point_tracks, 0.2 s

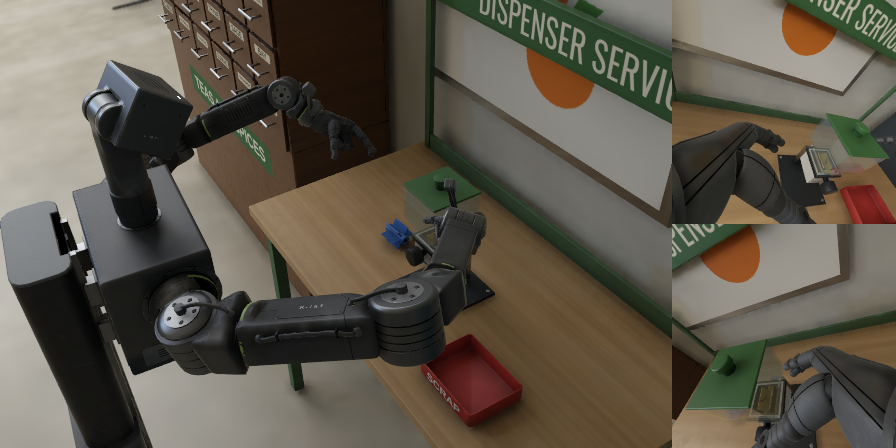R 221 -7 1411, -43 -3 90, 90 0 43, 81, tips 13 -11 103, 20 89 104, 5 90 105, -8 34 55, -18 33 50. L 38 -156 1598, 38 87 -31, -82 16 -55, 81, tips 13 11 103, 20 -89 104, 5 -90 105, -8 -34 56, -18 -33 50. Base. Camera 1945, -7 -78 -62
0: (487.6, 221.1, 1.302)
1: (427.1, 219.6, 1.389)
2: (470.7, 219.5, 1.432)
3: (0.013, -0.011, 0.103)
4: (0.020, 0.089, 0.104)
5: (0.005, 0.090, 0.105)
6: (-0.008, 0.034, 0.055)
7: (-0.018, 0.033, 0.050)
10: (331.6, 106.5, 1.635)
11: (333.4, 154.1, 1.570)
12: (370.3, 149.4, 1.626)
13: (0.013, 0.011, 0.103)
14: (0.020, -0.089, 0.104)
15: (0.005, -0.090, 0.105)
16: (-0.008, -0.034, 0.056)
17: (-0.018, -0.033, 0.050)
base: (0.000, 0.000, 0.000)

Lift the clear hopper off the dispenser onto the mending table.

0: (497.3, 239.1, 1.327)
1: (436.4, 223.7, 1.406)
2: (477.4, 224.8, 1.454)
3: (0.013, -0.010, 0.103)
6: (-0.008, 0.033, 0.056)
7: (-0.018, 0.033, 0.051)
10: (350.7, 124.6, 1.653)
11: (356.5, 165.0, 1.568)
12: (392.1, 162.8, 1.627)
13: (0.013, 0.010, 0.103)
17: (-0.018, -0.033, 0.051)
base: (0.000, 0.000, 0.001)
